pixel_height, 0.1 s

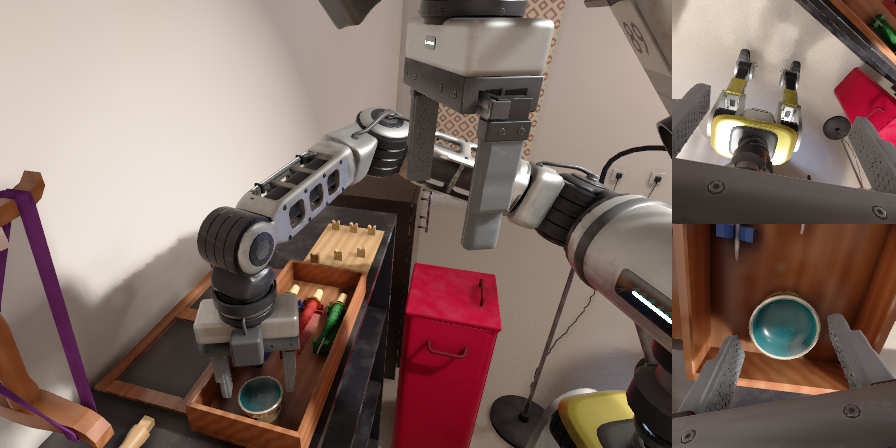R -99 412 350, 1 100 1, 99 -1 11, 67. L 84 123 283, 0 100 0, -14 0 99, 110. Base. Camera 469, 0 47 88, 100 0 0

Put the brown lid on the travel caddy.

R252358086504496502500
